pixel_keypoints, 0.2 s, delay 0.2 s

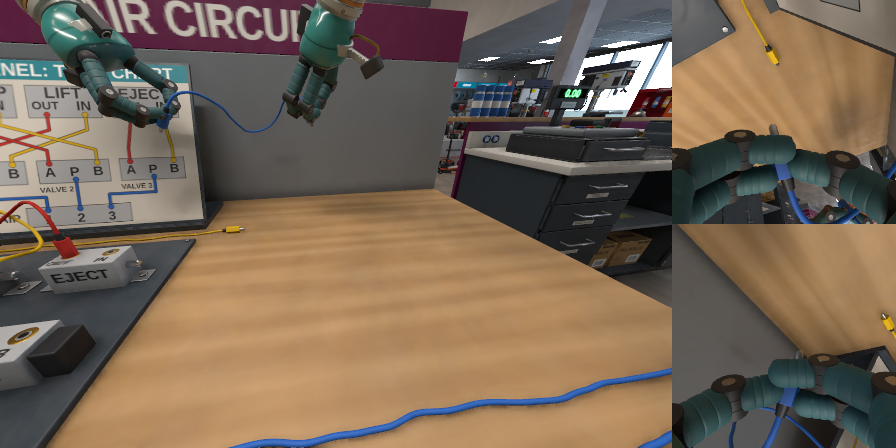R -47 -189 392, -33 52 79, -44 65 -62, 0, tips 0 -9 129, 12 0 128, -12 13 131. L -266 -161 348, 57 72 39, 25 -61 75, 0, tips 0 11 130, 12 -2 127, -12 -10 132. Base. Head 0 26. Camera 1058, 0 -90 -43

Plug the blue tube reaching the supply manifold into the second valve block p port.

R431179419431304461421309465t500507497i500499500m500488494 L209200497307302478293309470t500492495i500500500m500512494 B500500500
